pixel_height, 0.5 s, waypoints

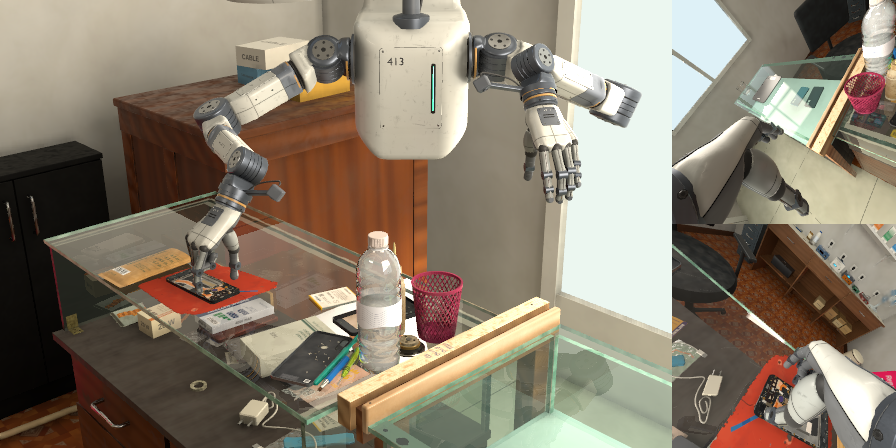R -244 698 1486, 0 100 -1, -71 0 -71, 44, tips 15 7 125, 15 88 126, 6 44 74, -10 39 64, -21 39 58. L 348 524 1477, 0 100 0, -17 0 99, 96, tips 15 12 123, 21 -106 124, 4 -106 125, -13 -107 122, -28 -104 102. Camera 738, -1 37 93, 100 3 0

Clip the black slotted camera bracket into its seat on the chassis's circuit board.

R194238107500500500501t500499500i500500500m500500501r500501501l500500501 L539184214500500500500
